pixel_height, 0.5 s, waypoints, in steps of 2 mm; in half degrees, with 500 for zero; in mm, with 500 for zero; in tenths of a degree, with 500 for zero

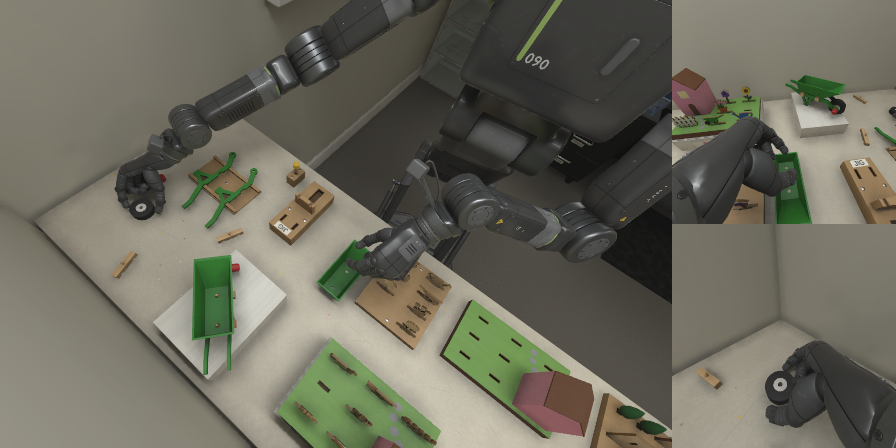R -365 657 377, -8 78 -62, -99 0 13, 39, tips 15 9 125, 15 82 126, 6 43 74, -10 40 66, -21 39 59. L 112 541 234, -49 83 26, 47 0 88, 13, tips 15 -27 124, 16 -67 126, 6 -43 75, -10 -40 66, -21 -39 60. Base. Camera 1457, 12 87 48, 99 -13 0

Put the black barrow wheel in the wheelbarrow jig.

R141205398500500500477t500507499i500490499m500500500r500500500l500499500 L356253458t500500500i500500500m500500500r500500500 B500500500
